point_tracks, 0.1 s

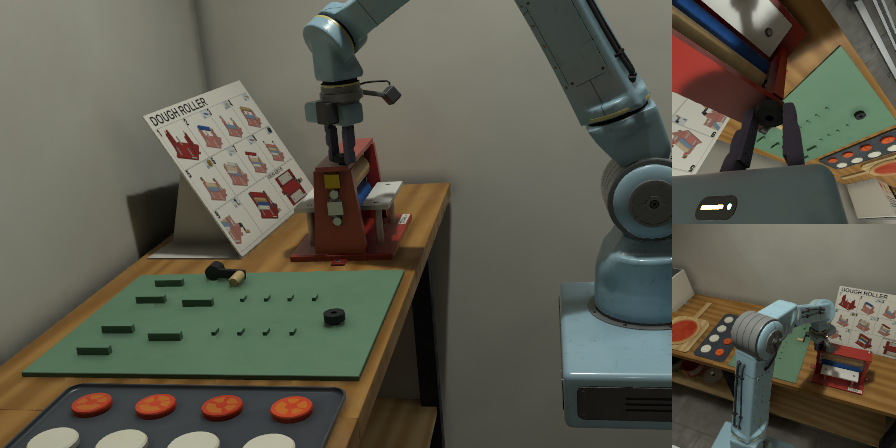R 19 -112 1372, 10 95 29, 63 16 -76, 29. Base. Camera 469, -11 -95 -29
0: (338.9, 81.0, 1.337)
1: (336.9, 153.1, 1.390)
2: (356.2, 156.1, 1.353)
base: (0.000, 0.000, 0.000)

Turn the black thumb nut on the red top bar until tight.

0: (335.7, 81.5, 1.335)
1: (340.6, 153.0, 1.388)
2: (346.3, 157.5, 1.351)
